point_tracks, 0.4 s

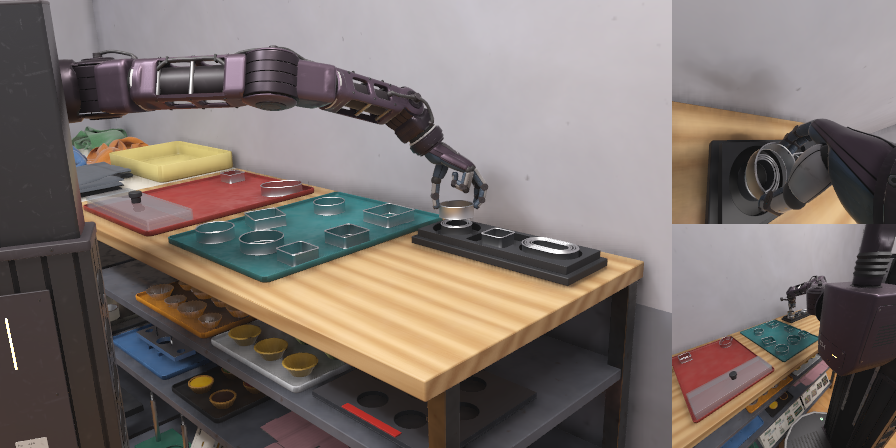R 223 -40 1294, 5 97 22, 100 -3 -9, 60, tips 12 3 105, 20 75 105, 5 75 105, -9 36 47, -18 35 43. Base. Camera 428, -5 -96 -29
0: (455.1, 136.5, 1.268)
1: (434.1, 202.1, 1.297)
2: (477.5, 200.7, 1.290)
3: (0.012, 0.003, 0.105)
4: (0.020, 0.075, 0.105)
5: (0.005, 0.075, 0.105)
6: (-0.009, 0.036, 0.047)
7: (-0.018, 0.035, 0.043)
base: (0.000, 0.000, 0.000)

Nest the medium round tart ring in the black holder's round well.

0: (455.3, 143.4, 1.271)
1: (438.4, 208.7, 1.299)
2: (473.6, 207.6, 1.294)
3: (0.012, 0.015, 0.105)
4: (0.020, 0.070, 0.105)
5: (0.005, 0.068, 0.105)
